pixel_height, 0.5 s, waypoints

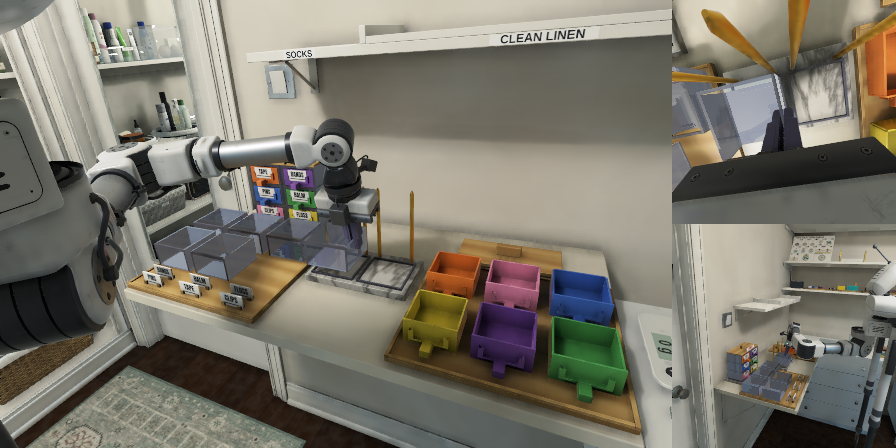R 11 369 710, 11 97 23, 90 0 -44, 3. Base. Camera 456, -3 42 91, 100 8 0

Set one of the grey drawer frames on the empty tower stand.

R356243080500500500497 B500500500
